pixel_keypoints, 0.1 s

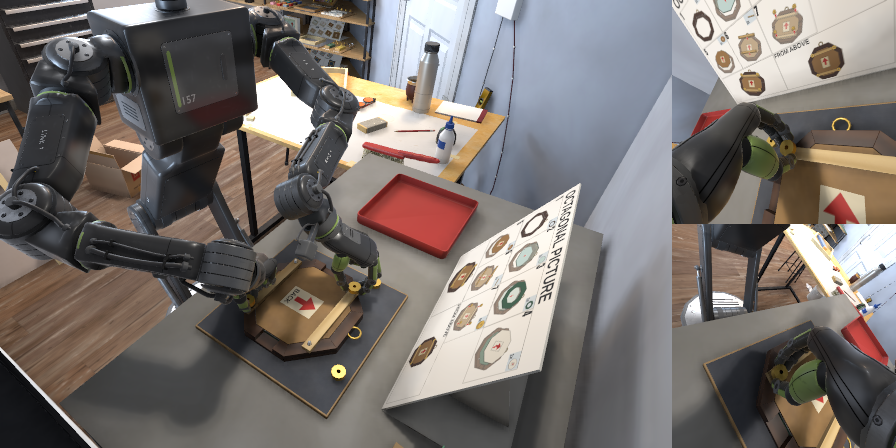R -163 139 725, -3 77 64, 2 -64 77, 16, tips 15 30 124, 24 62 126, 7 61 125, -10 43 56, -22 42 51. L 35 120 759, -4 78 63, -100 -4 -2, 16, tips 16 -31 124, 24 -62 125, 6 -62 125, -10 -42 56, -22 -42 51. Base. Camera 632, 4 -77 -64

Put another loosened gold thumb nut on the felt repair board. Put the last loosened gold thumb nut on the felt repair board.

R405541500412617508412603492t501515496i498490497m500493497r500499500l500500501 L522521501511591500522589504t502485495i498508498m500507497r500500500l500500500 B500500500
